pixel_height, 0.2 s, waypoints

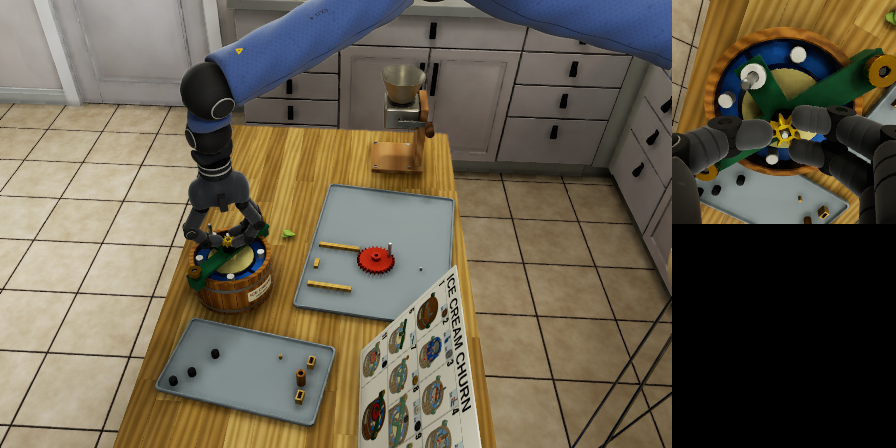R -207 819 845, 1 100 1, 95 -1 31, 13, tips 0 -20 158, 15 15 160, -15 15 160. Base. Camera 947, 1 67 74, 100 -1 0

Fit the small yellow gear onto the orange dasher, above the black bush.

R227243123500499500487t500506497i500495498m500496498 B500500500
